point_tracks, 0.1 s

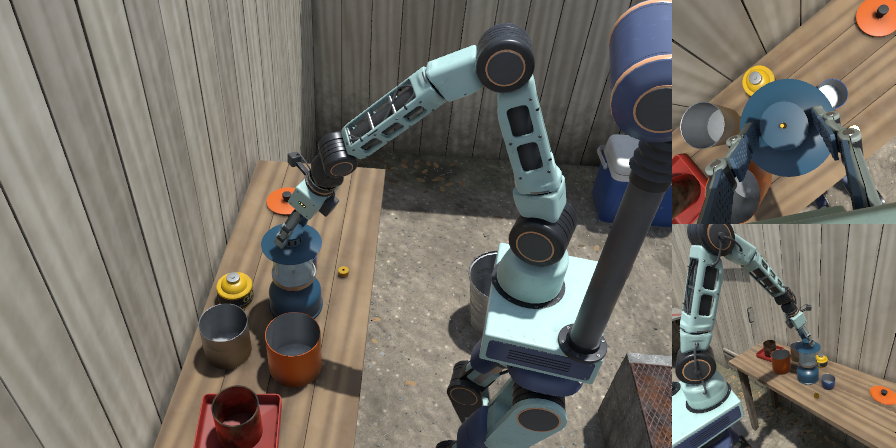R -98 12 1437, -36 51 78, 53 -57 63, 72. Base. Camera 1236, -1 -74 -67
0: (309.0, 199.2, 1.344)
1: (279.4, 240.2, 1.408)
2: (302.9, 216.6, 1.466)
base: (0.000, 0.000, 0.000)

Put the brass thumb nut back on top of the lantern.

0: (309.3, 192.6, 1.332)
1: (279.4, 234.2, 1.396)
2: (303.1, 210.7, 1.454)
